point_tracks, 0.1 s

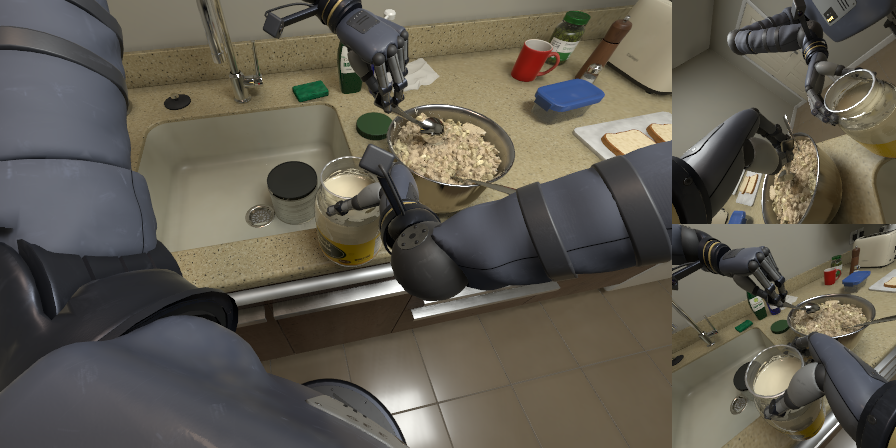R 29 -57 469, -60 -6 80, 63 -65 43, 88, tips 12 -6 124, 20 95 126, 4 99 125, -12 102 123, -27 92 108. L 86 -203 492, 42 65 63, -50 -42 76, 0, tips 15 -39 124, 22 -51 125, 6 -50 125, -10 -43 56, -22 -42 51. Camera 1425, 0 -57 -82
0: (415.7, 183.8, 0.373)
1: (331.9, 208.5, 0.445)
2: (373.2, 167.7, 0.492)
3: (0.012, -0.006, 0.124)
4: (0.020, 0.095, 0.126)
5: (0.004, 0.099, 0.125)
6: (-0.012, 0.102, 0.123)
7: (-0.027, 0.092, 0.108)
10: (360.4, 23.8, 0.416)
11: (383.1, 100.7, 0.500)
12: (390.7, 102.0, 0.485)
13: (0.015, -0.039, 0.124)
14: (0.022, -0.051, 0.125)
15: (0.006, -0.050, 0.125)
16: (-0.010, -0.043, 0.056)
17: (-0.022, -0.042, 0.051)

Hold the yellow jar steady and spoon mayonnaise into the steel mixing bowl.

0: (414.7, 183.5, 0.373)
1: (334.1, 205.4, 0.448)
2: (369.9, 170.0, 0.488)
3: (0.016, 0.035, 0.126)
4: (0.020, 0.073, 0.126)
5: (0.005, 0.083, 0.125)
6: (-0.012, 0.100, 0.123)
7: (-0.027, 0.091, 0.109)
10: (359.8, 23.7, 0.416)
11: (382.7, 100.6, 0.500)
12: (390.3, 101.8, 0.484)
13: (0.018, -0.072, 0.107)
14: (0.019, -0.033, 0.116)
15: (0.005, -0.031, 0.112)
16: (-0.011, -0.042, 0.056)
17: (-0.021, -0.042, 0.051)
